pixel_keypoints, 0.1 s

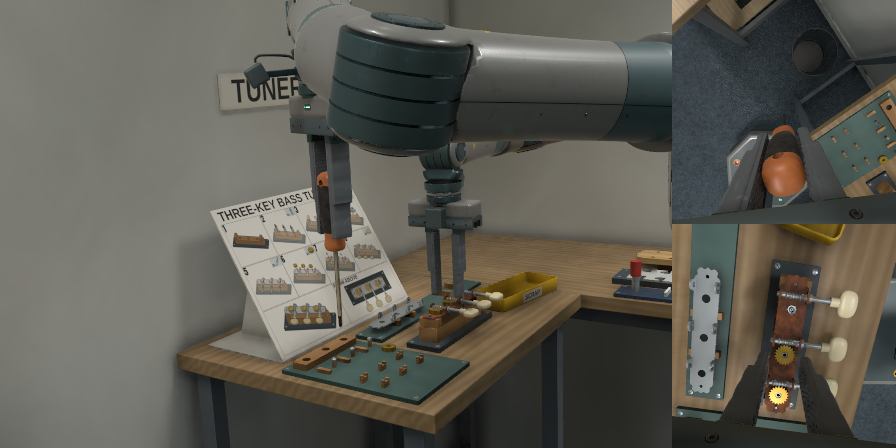R 209 119 1371, 7 98 19, 81 6 -58, 35. L -3 3 930, 7 98 19, -44 -14 89, 33. Base. Camera 475, -6 -98 -19

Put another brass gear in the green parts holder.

R608508501 L490360500490497495504505505 B500500500
